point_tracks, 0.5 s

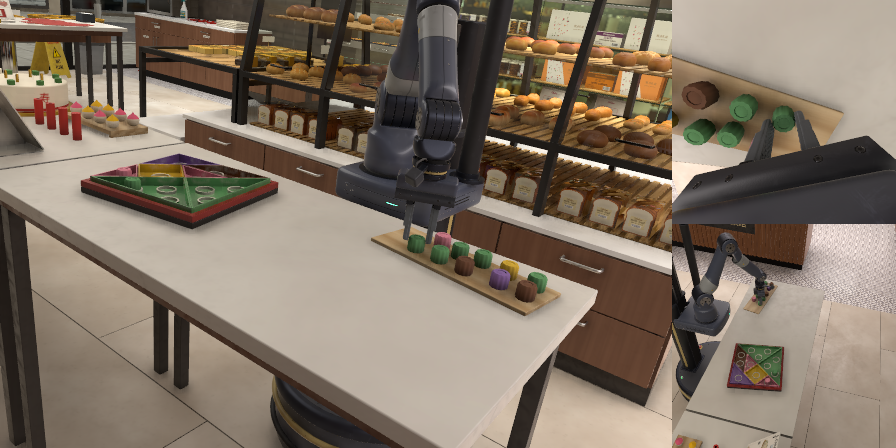R 158 21 1118, -11 92 37, -97 -18 14, 32. Base. Camera 1269, 11 -93 -36
0: (427.8, 174.6, 1.074)
1: (430.5, 236.3, 1.115)
2: (403.5, 231.4, 1.122)
base: (0.000, 0.000, 0.000)

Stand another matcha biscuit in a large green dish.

0: (425.8, 154.7, 1.063)
1: (427.1, 217.4, 1.104)
2: (402.9, 213.1, 1.111)
